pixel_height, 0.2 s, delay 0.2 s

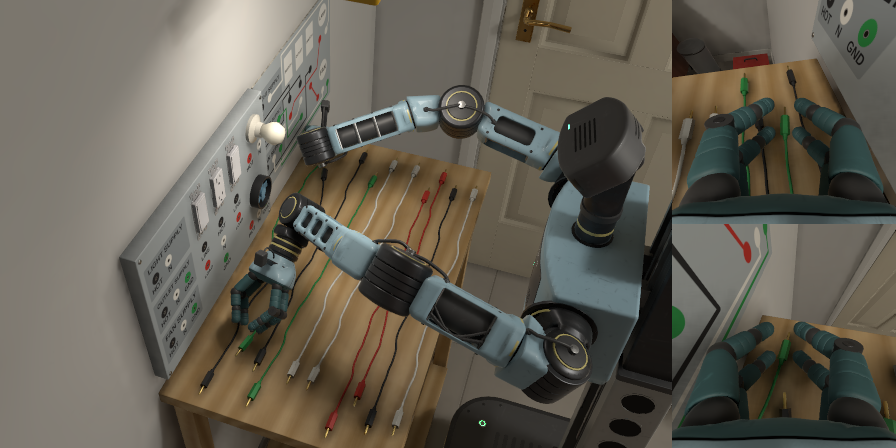R -14 1113 1380, 11 56 82, 99 0 -13, 19, tips 19 -18 131, 19 18 131, -19 18 131, -19 -18 131. L -155 1111 838, -43 55 -71, -85 0 52, 20, tips 19 18 131, 19 -18 131, -19 -18 131, -19 18 131. Base. Camera 1169, 0 71 70, 100 0 0

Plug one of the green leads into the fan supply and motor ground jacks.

R325144038517500498494t500503499i500494498m500494498r500506498 L248326039485498509491t500495499i500506499m500506499r500494499 B500500500
